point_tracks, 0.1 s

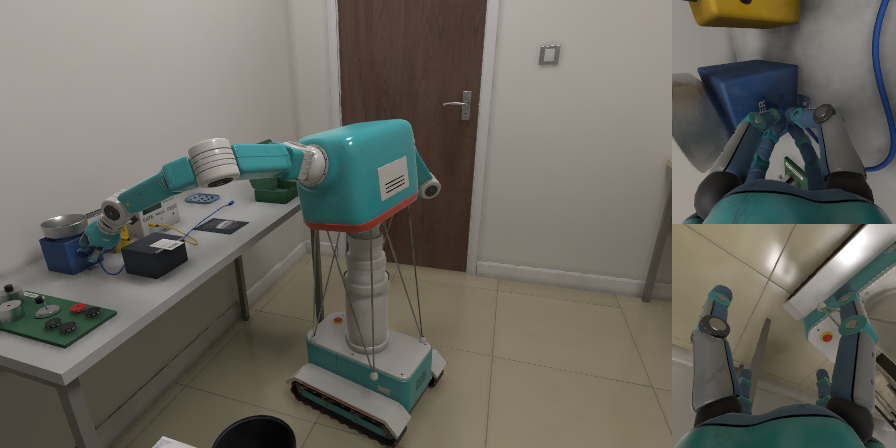R 123 105 1881, 4 93 36, -57 32 -75, 126, tips 0 -73 123, 72 0 123, 0 72 123, -72 0 123. L -664 75 1161, -64 56 53, 75 30 60, 3, tips 0 11 120, 3 0 121, 0 -5 122, -15 0 121. Base. Camera 1277, -4 -93 -36
0: (362.4, 221.5, 1.837)
1: (371.4, 241.0, 1.936)
2: (354.1, 253.1, 1.826)
3: (0.000, -0.073, 0.123)
4: (0.072, 0.000, 0.123)
5: (0.000, 0.072, 0.123)
6: (-0.072, 0.000, 0.123)
10: (107.1, 226.3, 1.098)
11: (95.7, 251.8, 1.167)
12: (86.6, 249.6, 1.154)
13: (0.000, 0.011, 0.120)
14: (0.003, 0.000, 0.121)
15: (0.000, -0.005, 0.122)
16: (-0.015, 0.000, 0.121)
base: (0.000, 0.000, 0.000)

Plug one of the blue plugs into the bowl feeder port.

0: (362.4, 221.6, 1.837)
1: (371.3, 241.1, 1.936)
2: (354.0, 253.1, 1.826)
10: (106.4, 226.2, 1.099)
11: (94.5, 251.5, 1.168)
12: (86.5, 249.6, 1.156)
13: (0.000, -0.014, 0.099)
14: (-0.033, 0.000, 0.078)
15: (0.000, 0.033, 0.077)
16: (0.024, 0.000, 0.084)
